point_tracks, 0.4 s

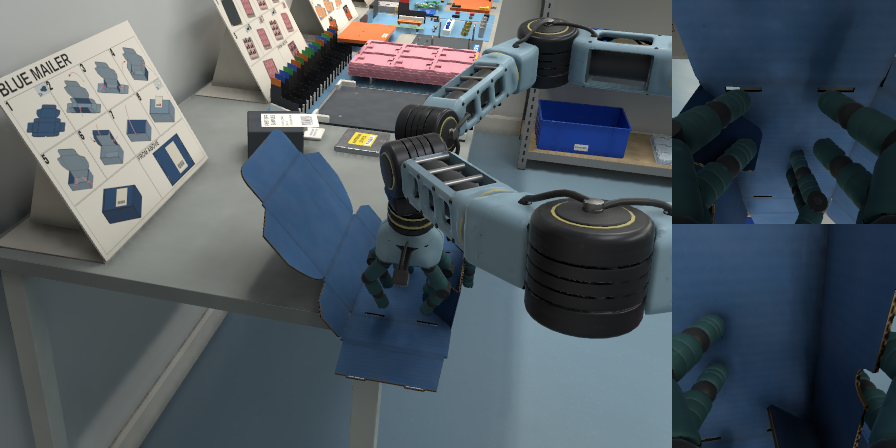R 149 71 1087, 12 89 43, 97 0 -25, 75, tips 18 -45 132, 19 46 131, -19 46 131, -19 -48 131. L 96 94 999, 2 73 68, -97 -14 18, 41, tips 19 29 131, 19 -29 131, -19 -27 130, -19 29 131. Base. Camera 592, 4 -88 -47
0: (430.8, 197.2, 1.035)
1: (404.0, 270.5, 1.099)
2: (468.1, 271.4, 1.075)
3: (0.018, -0.045, 0.132)
4: (0.019, 0.046, 0.131)
5: (-0.019, 0.046, 0.131)
6: (-0.019, -0.048, 0.131)
10: (409.9, 227.8, 0.917)
11: (383.5, 288.7, 1.004)
12: (428.2, 295.7, 0.993)
13: (0.019, 0.029, 0.131)
14: (0.019, -0.029, 0.131)
15: (-0.019, -0.027, 0.130)
16: (-0.019, 0.029, 0.131)
base: (0.000, 0.000, 0.000)

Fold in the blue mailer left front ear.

0: (429.9, 199.9, 1.038)
1: (404.3, 273.2, 1.102)
2: (468.4, 273.4, 1.077)
3: (0.019, -0.046, 0.131)
4: (0.019, 0.045, 0.131)
5: (-0.019, 0.045, 0.132)
6: (-0.019, -0.045, 0.131)
10: (415.4, 229.6, 0.911)
11: (388.7, 288.0, 1.001)
12: (433.7, 295.2, 0.990)
15: (-0.019, -0.028, 0.131)
